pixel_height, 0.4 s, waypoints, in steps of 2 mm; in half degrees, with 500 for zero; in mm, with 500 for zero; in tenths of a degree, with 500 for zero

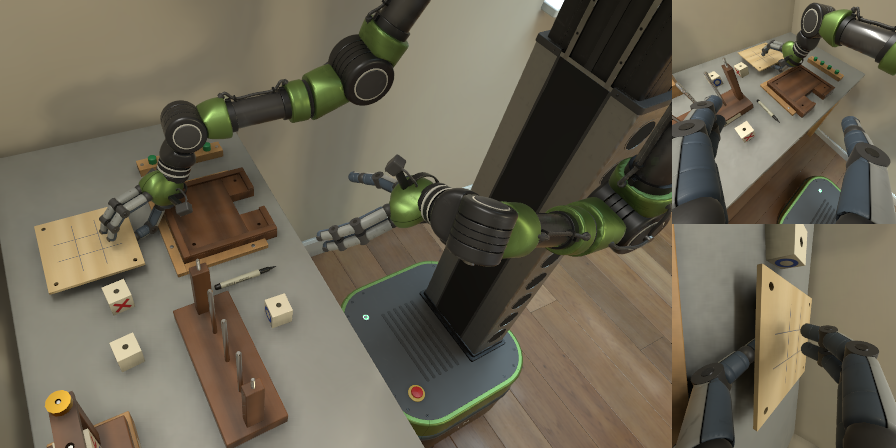R -312 777 607, -59 46 -66, -31 -89 -34, 37, tips 0 -27 146, 12 26 146, -12 26 146. L 81 596 554, -82 50 26, 31 0 95, 126, tips 0 75 145, 12 -74 147, -12 -74 147. Base. Camera 1619, 9 75 65, 99 -11 0

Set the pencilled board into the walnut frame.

R119231424492501501492t500501500i500492500m500492500 L343206511 B500500500
